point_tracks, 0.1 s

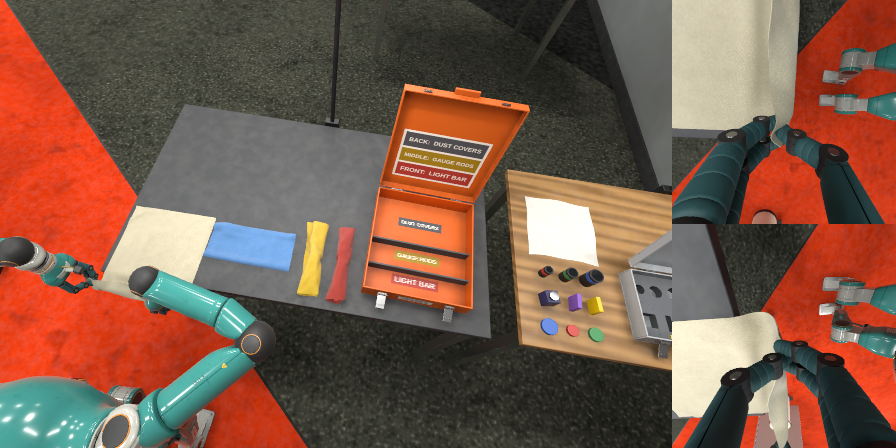R -505 233 1029, -22 41 88, -18 87 -45, 0, tips 0 2 143, 12 -3 144, -12 3 146. L -747 178 1044, 15 48 87, -16 88 -45, 0, tips 0 -1 144, 12 -6 147, -12 -5 147. Base. Camera 1124, 5 -46 -89
0: (156.1, 291.6, 0.923)
1: (166.9, 297.9, 1.033)
2: (164.2, 304.5, 1.024)
3: (0.000, 0.002, 0.143)
4: (0.012, -0.003, 0.144)
5: (-0.012, 0.003, 0.146)
10: (54.3, 267.4, 0.940)
11: (86.6, 285.0, 1.040)
12: (89.8, 278.7, 1.049)
13: (0.000, -0.001, 0.144)
14: (0.012, -0.006, 0.147)
15: (-0.012, -0.005, 0.147)
base: (0.000, 0.000, 0.000)

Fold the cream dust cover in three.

0: (160.3, 285.2, 0.936)
1: (170.1, 293.1, 1.045)
2: (167.4, 299.6, 1.036)
3: (0.000, 0.025, 0.126)
4: (0.012, -0.018, 0.135)
5: (-0.012, -0.019, 0.134)
10: (58.9, 262.7, 0.953)
11: (89.6, 281.7, 1.050)
12: (93.0, 275.4, 1.060)
13: (0.000, -0.026, 0.126)
14: (0.012, 0.018, 0.134)
15: (-0.012, 0.019, 0.134)
